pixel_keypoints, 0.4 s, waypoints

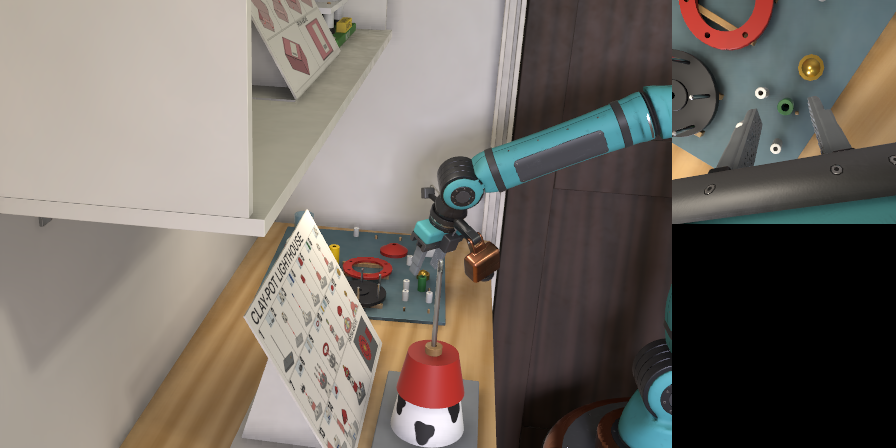R 190 88 1756, -24 75 61, 80 -20 56, 48. Camera 1557, 3 -93 -37

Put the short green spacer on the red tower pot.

R604508503577574505596566501
